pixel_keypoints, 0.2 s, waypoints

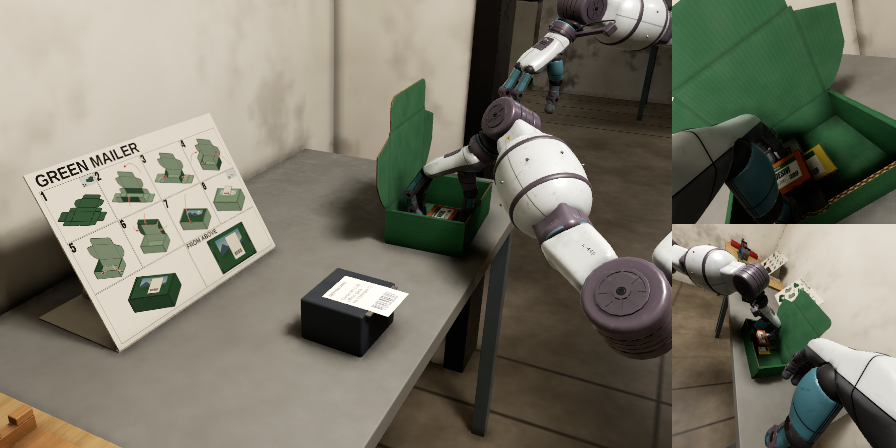R 456 -269 1484, -1 90 43, -92 16 -35, 80, tips 21 8 153, 29 109 155, 6 108 154. L 225 -21 1355, -4 90 43, 91 21 -36, 69, tips 21 -13 153, 30 -103 155, 6 -102 154. Base. Camera 596, 0 -91 -42

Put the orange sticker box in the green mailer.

R701248500712323501675329499t500501500i500501500m500500500 L610404500625490499583476501t500502500i500498500m500498500 B500500500
